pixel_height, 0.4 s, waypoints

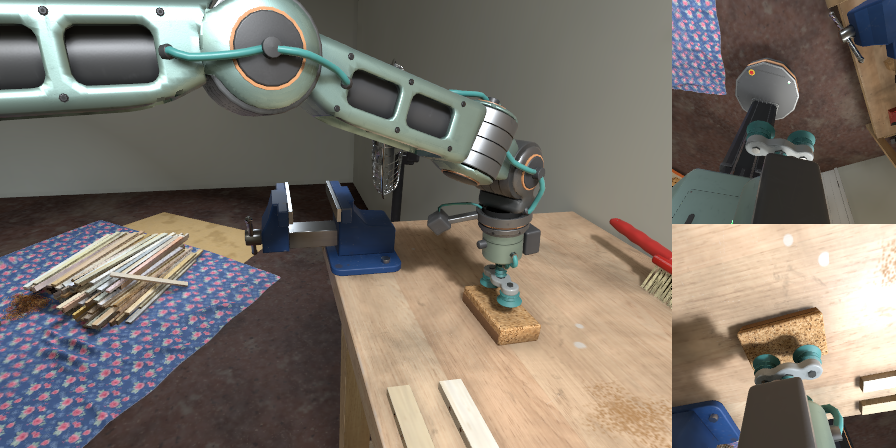R 242 344 506, 14 99 2, 18 -1 -98, 40. L -307 107 652, 0 100 0, 81 0 -59, 40. Camera 398, 0 43 90, 100 -1 0

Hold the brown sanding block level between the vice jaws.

R497302032500499500500 L132102291
